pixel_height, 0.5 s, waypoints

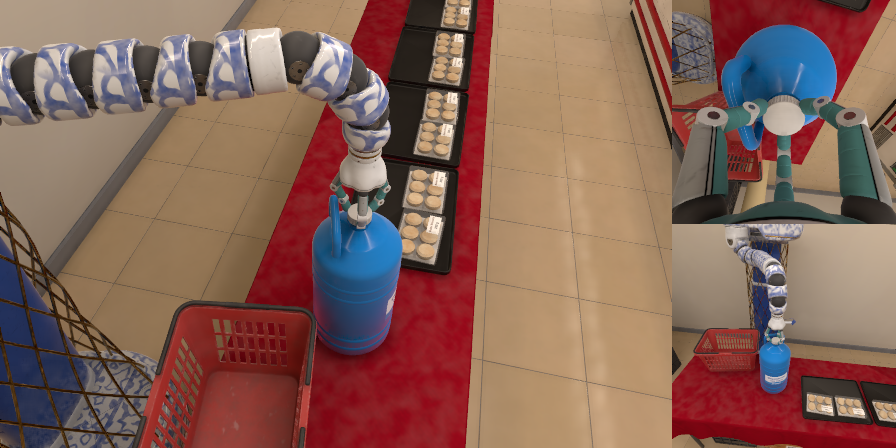R 64 777 747, 0 100 0, 87 0 -50, 42, tips 0 -29 146, 25 14 146, -26 15 146. Camera 1194, 1 74 68, 100 -2 0

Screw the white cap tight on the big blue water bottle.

R359209420500577500486t500521491i471487484m528483484
